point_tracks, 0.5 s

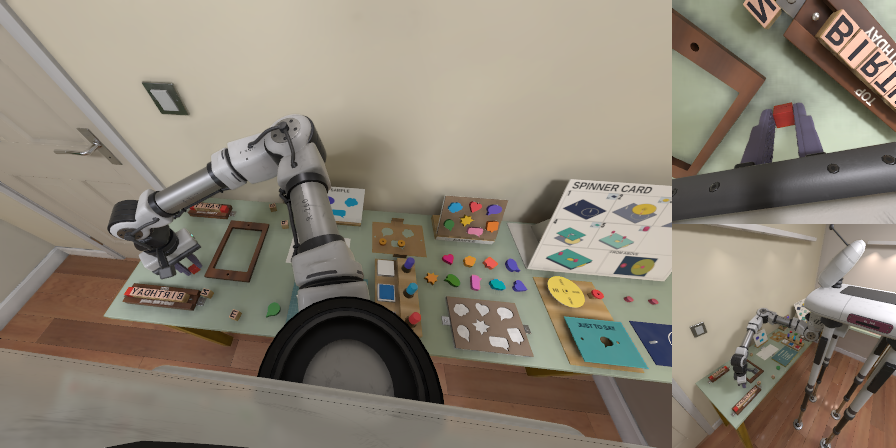R -405 122 631, 0 58 82, -71 57 -40, 22. Base. Head 7 54. Camera 608, 0 -58 -81
0: (164.5, 245.1, 0.533)
1: (198.2, 261.5, 0.639)
2: (183.8, 271.2, 0.622)
base: (0.000, 0.000, 0.000)
head: (0.120, 0.948)

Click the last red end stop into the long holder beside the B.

0: (158.9, 241.2, 0.515)
1: (190.7, 261.2, 0.617)
2: (183.6, 266.0, 0.609)
